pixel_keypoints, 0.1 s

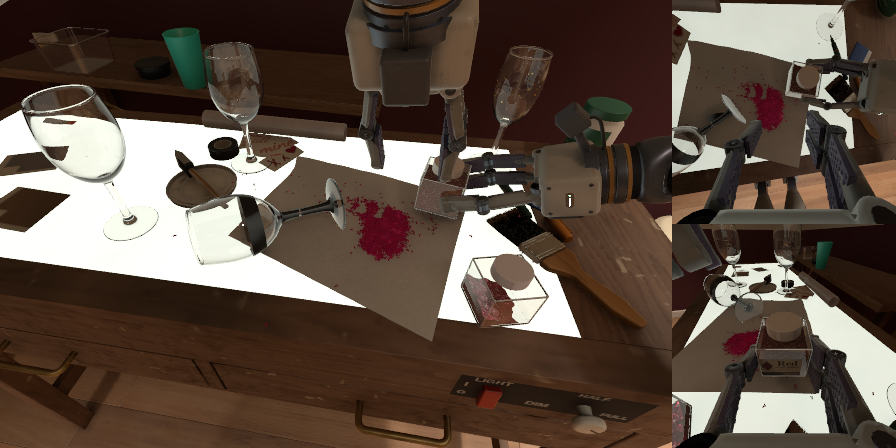R 164 -47 450, -84 4 55, 40 -64 66, 56. L 76 -72 343, 19 50 84, 96 8 -26, 56. Camera 333, 0 -72 -69

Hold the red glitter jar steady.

R738430502629482477628435471 L617245536644418509568405522
